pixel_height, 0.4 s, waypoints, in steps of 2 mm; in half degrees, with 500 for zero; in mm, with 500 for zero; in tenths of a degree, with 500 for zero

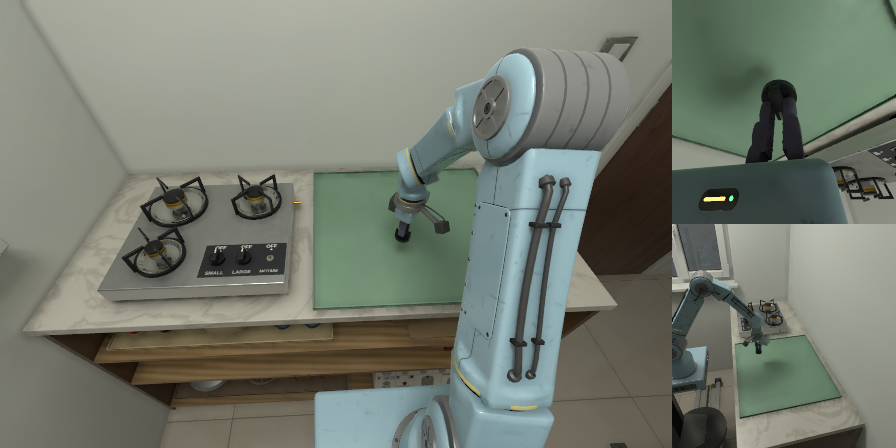R 168 556 499, 1 100 -1, -59 0 -81, 10. Base. Camera 1541, 0 73 68, 100 0 0

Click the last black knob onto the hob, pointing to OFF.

R346230501500547500490 B500500500
